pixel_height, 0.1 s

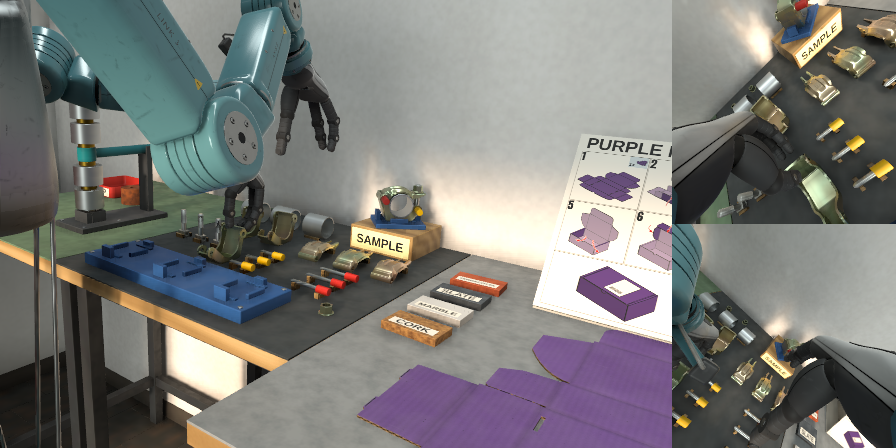R -45 113 924, 0 100 0, 58 0 82, 96, tips 15 -12 123, 21 106 124, 4 106 125. L -169 275 1018, -16 95 -25, -51 -30 -81, 25, tips 15 -27 124, 24 -67 125, 6 -67 125. Base. Camera 335, 1 25 97, 100 -6 0

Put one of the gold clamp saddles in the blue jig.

R304144223 L234232042500500500501t500500500i500500500m500499500
